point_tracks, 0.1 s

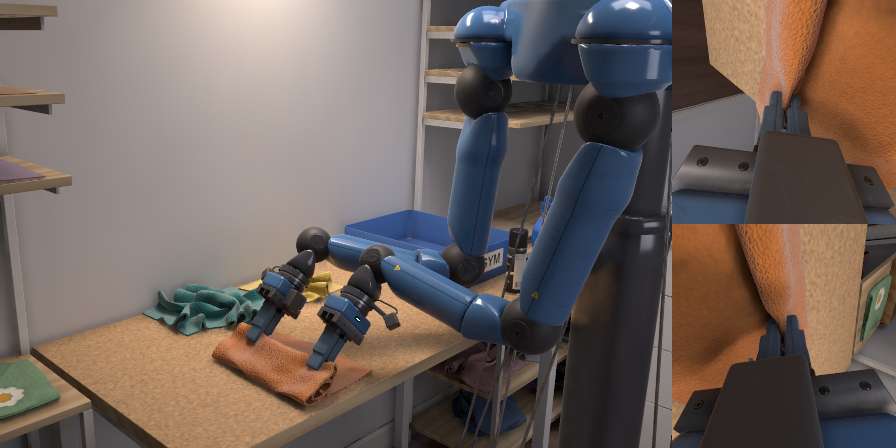R -158 224 1372, -51 81 -30, -49 -56 -67, 8. L -33 256 1258, -51 80 -31, 49 57 66, 7. Base. Camera 615, 1 -97 -26
0: (287.1, 285.3, 1.408)
1: (259.2, 339.0, 1.382)
2: (251.1, 332.6, 1.363)
10: (350.0, 308.4, 1.295)
11: (320.4, 367.0, 1.267)
12: (312.7, 360.4, 1.249)
base: (0.000, 0.000, 0.000)

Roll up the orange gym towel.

0: (290.0, 288.2, 1.416)
1: (260.6, 340.5, 1.386)
2: (253.9, 334.8, 1.370)
10: (352.9, 311.4, 1.302)
11: (321.8, 368.6, 1.271)
12: (315.3, 362.5, 1.255)
